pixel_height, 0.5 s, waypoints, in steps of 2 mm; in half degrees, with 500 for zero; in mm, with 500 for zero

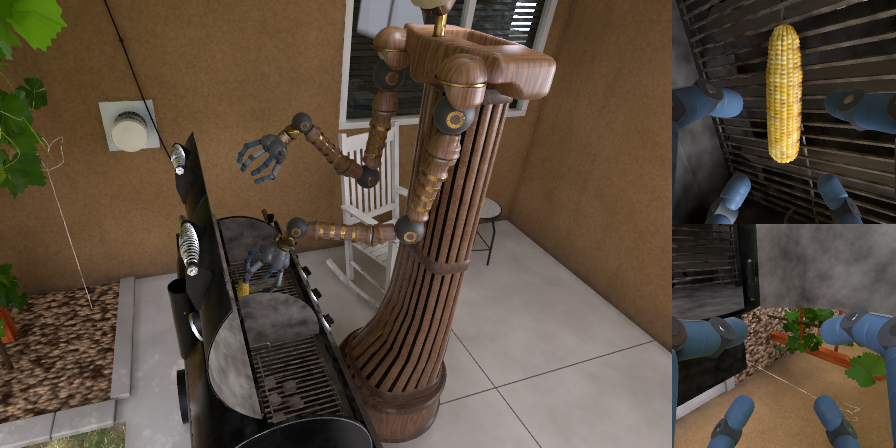R -306 793 1627, -72 65 -25, -67 -54 52, 89, tips 0 -54 179, 55 0 179, 0 54 179, -54 0 179. L -255 1144 1382, -56 82 -6, 49 40 77, 99, tips 0 60 179, 59 0 179, 1 -59 179, -60 0 179. Camera 2169, 3 53 84, 100 -5 0

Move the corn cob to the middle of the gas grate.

R249169688500500500500i500500500m499500500r500500500 L272261550498500517499t500500499i501500500m500500500r500500500
